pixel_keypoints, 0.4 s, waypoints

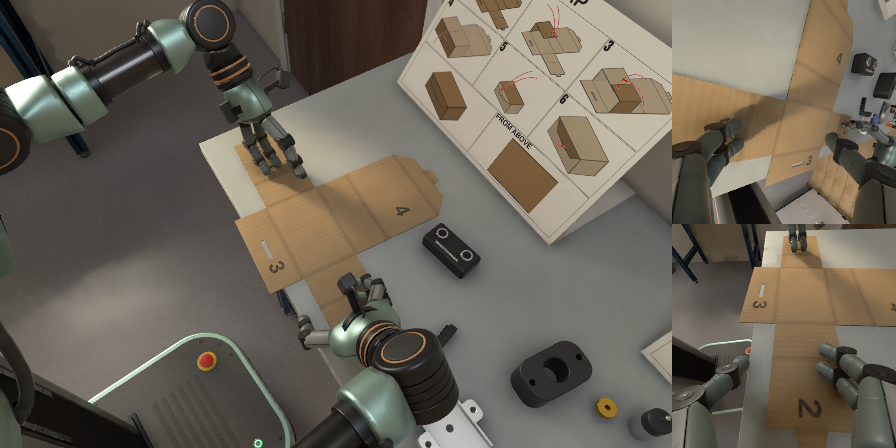R -3 116 722, -35 -15 92, 85 -47 25, 74, tips 0 -47 145, 12 45 147, -12 43 147. L -85 -93 822, 42 80 43, 52 19 -84, 90, tips 0 54 146, 12 -53 147, -12 -52 147. Base. Camera 1500, -1 -52 -85

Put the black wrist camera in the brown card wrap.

R548637456480622460538571464t500499500i500501500m500501500 L413286475467394471435388479t500500499i500498499m500497499 B500500500
